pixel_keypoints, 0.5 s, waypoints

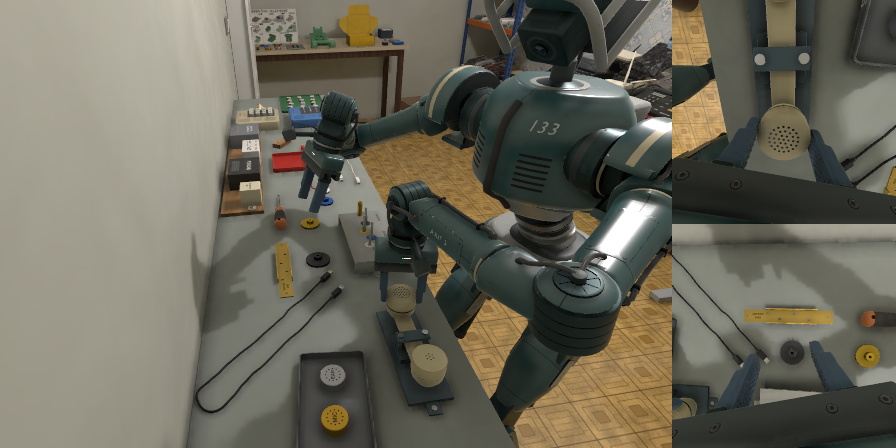R -60 -54 938, -31 87 38, -40 -48 78, 60. L 127 138 818, 1 85 53, -100 -4 8, 57. Base. Camera 629, -1 -85 -53

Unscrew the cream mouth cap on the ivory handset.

R489388500 L569527501557618466570588534 B500500500
